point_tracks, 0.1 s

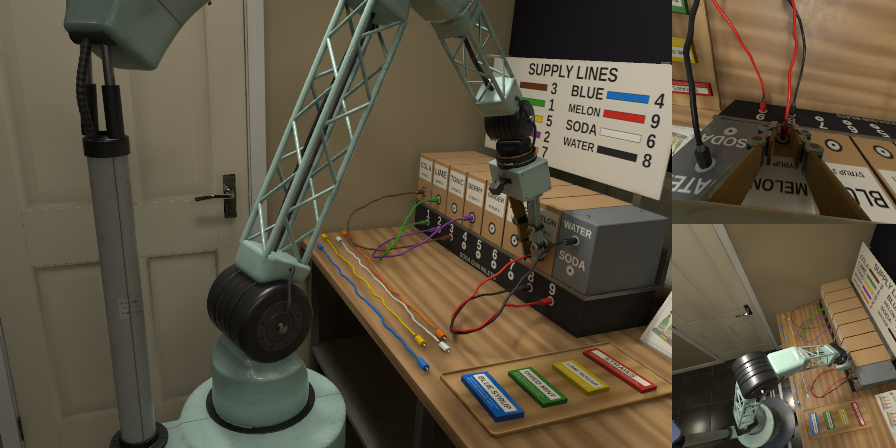R 491 60 1335, 30 86 40, -32 -31 90, 25. Base. Camera 638, 2 -95 -32
0: (523.9, 204.8, 1.286)
1: (537.5, 250.1, 1.315)
2: (525.8, 243.9, 1.355)
base: (0.000, 0.000, 0.000)

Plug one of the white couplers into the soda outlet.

0: (519.9, 193.1, 1.272)
1: (533.7, 239.2, 1.301)
2: (522.0, 233.2, 1.341)
